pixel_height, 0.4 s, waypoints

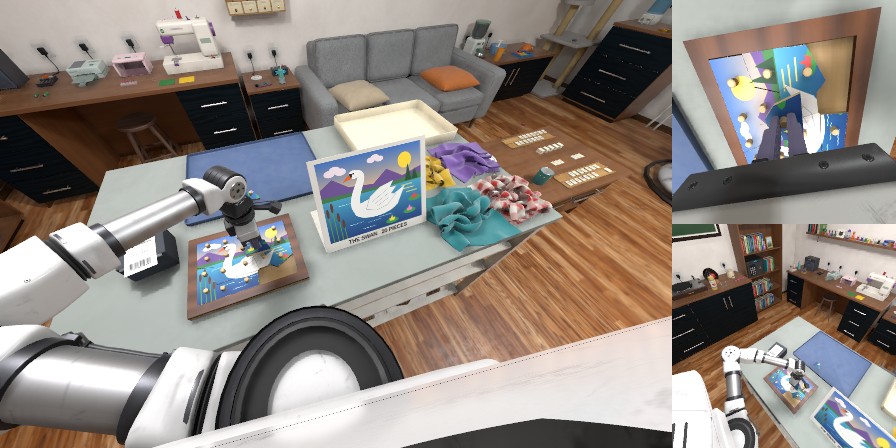R -229 543 343, -1 100 1, 44 1 -90, 10. Base. Camera 613, 0 80 60, 100 0 0

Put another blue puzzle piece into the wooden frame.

R266265055499500499490 B500500500
